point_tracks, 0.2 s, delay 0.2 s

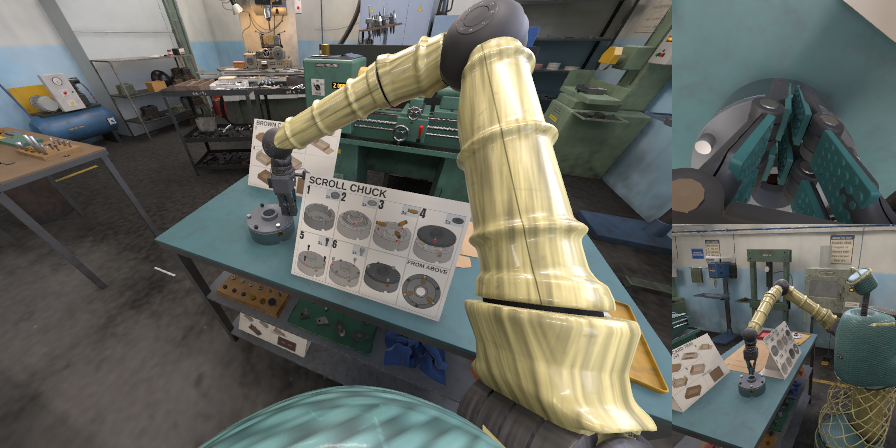R -162 -49 780, 1 76 64, -9 64 -76, 3. Base. Head -20 40. Camera 554, 0 -76 -64
0: (283.1, 178.2, 0.703)
1: (289.3, 207.0, 0.789)
2: (287.6, 211.0, 0.771)
base: (0.000, 0.000, 0.000)
head: (-0.356, 0.700)

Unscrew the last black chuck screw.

0: (283.1, 178.2, 0.703)
1: (286.6, 207.8, 0.786)
2: (290.0, 210.2, 0.775)
